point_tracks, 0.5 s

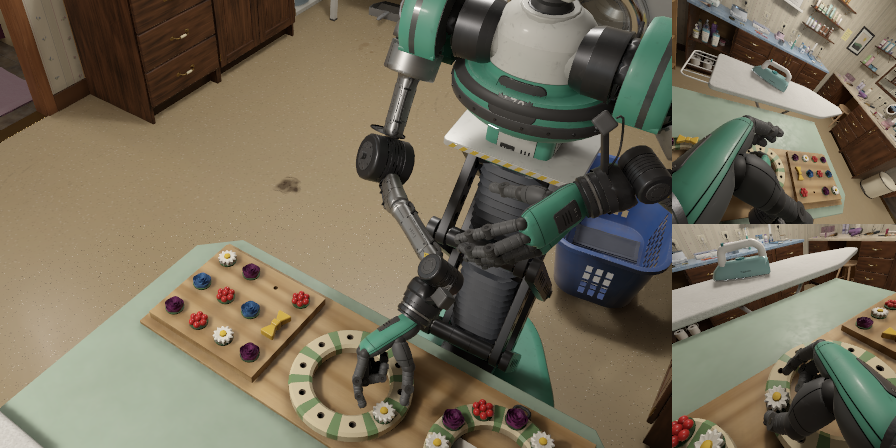R 78 283 1090, 4 100 1, -100 4 -6, 34, tips 16 14 125, 15 82 125, 6 43 70, -10 41 62, -22 40 55. L 207 -14 959, -75 -4 66, 51 -67 54, 96, tips 15 12 123, 21 -106 124, 4 -106 125, -13 -107 122, -28 -104 102. Camera 1021, 1 -73 -69
0: (379.9, 323.7, 1.089)
1: (399.1, 396.5, 1.092)
2: (366.4, 398.3, 1.089)
3: (0.016, 0.014, 0.125)
4: (0.015, 0.082, 0.125)
5: (0.006, 0.043, 0.070)
6: (-0.010, 0.041, 0.062)
7: (-0.022, 0.040, 0.055)
10: (561.5, 215.6, 0.879)
11: (495.5, 187.1, 0.990)
12: (463.5, 240.9, 0.928)
13: (0.015, 0.012, 0.123)
14: (0.021, -0.106, 0.124)
15: (0.004, -0.106, 0.125)
16: (-0.013, -0.107, 0.122)
17: (-0.028, -0.104, 0.102)

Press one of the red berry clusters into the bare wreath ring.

0: (343.5, 279.6, 1.140)
1: (365.8, 347.7, 1.145)
2: (335.3, 351.6, 1.139)
3: (0.015, 0.014, 0.125)
4: (0.015, 0.080, 0.125)
5: (0.006, 0.043, 0.074)
6: (-0.010, 0.041, 0.066)
7: (-0.022, 0.040, 0.058)
10: (560.9, 215.4, 0.880)
11: (495.0, 187.0, 0.991)
12: (462.9, 240.8, 0.928)
